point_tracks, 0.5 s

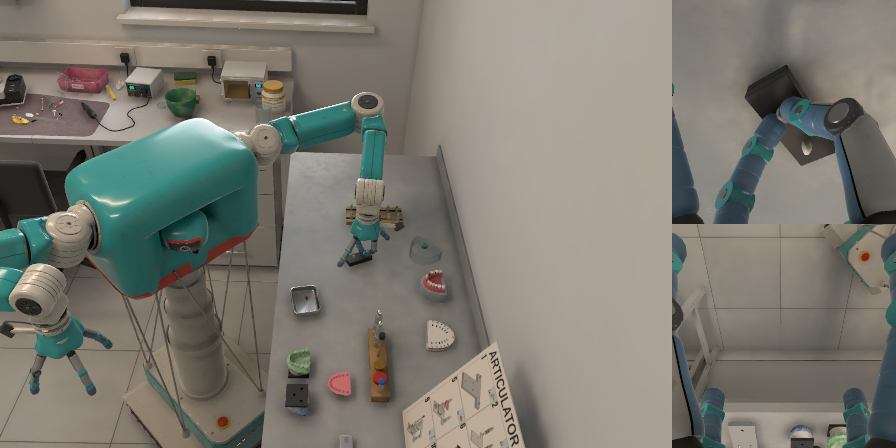R -504 271 1091, -4 75 66, 70 -45 55, 126, tips 0 -73 123, 72 0 123, 0 72 123, -72 0 123. L 79 78 1600, -3 75 66, 63 53 -56, 1, tips 0 7 123, 88 0 116, 0 -8 122, -88 0 115. Base. Camera 1142, 4 -75 -66
0: (53.5, 325.1, 1.012)
1: (33.5, 387.9, 1.051)
2: (106.8, 343.0, 1.131)
3: (0.000, -0.073, 0.123)
4: (0.072, 0.000, 0.123)
5: (0.000, 0.072, 0.123)
6: (-0.072, 0.000, 0.123)
10: (366.2, 218.7, 1.520)
11: (365.6, 252.9, 1.594)
12: (360.7, 248.8, 1.606)
13: (0.000, 0.007, 0.123)
14: (0.088, 0.000, 0.116)
15: (0.000, -0.008, 0.122)
16: (-0.088, 0.000, 0.115)
base: (0.000, 0.000, 0.000)

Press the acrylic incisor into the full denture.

0: (53.6, 325.1, 1.012)
1: (33.6, 387.9, 1.051)
2: (106.9, 343.0, 1.131)
10: (368.5, 214.6, 1.506)
11: (367.8, 249.2, 1.581)
12: (362.9, 245.3, 1.592)
13: (0.000, 0.004, 0.121)
14: (0.090, 0.000, 0.113)
15: (0.000, -0.004, 0.120)
16: (-0.090, 0.000, 0.114)
base: (0.000, 0.000, -0.001)
